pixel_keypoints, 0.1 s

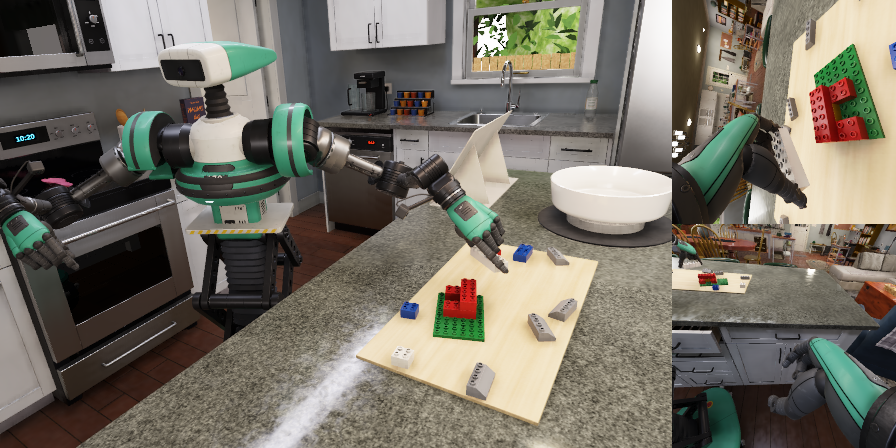R -565 77 987, 46 67 58, 57 28 -77, 31, tips 15 15 124, 15 79 125, 7 44 74, -10 40 66, -21 39 60. L 325 71 988, 55 72 42, -26 -33 91, 70, tips 14 12 123, 15 -103 125, 6 -44 69, -10 -41 61, -22 -40 55. Base. Camera 1468, -7 -93 -36

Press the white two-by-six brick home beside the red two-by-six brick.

R188496500235545502238559497t500500500i500500500m500500500r500500500l500499500 L610489500631542485644565496t500477505i500518504m500500500r500500500l501500499 B500500500
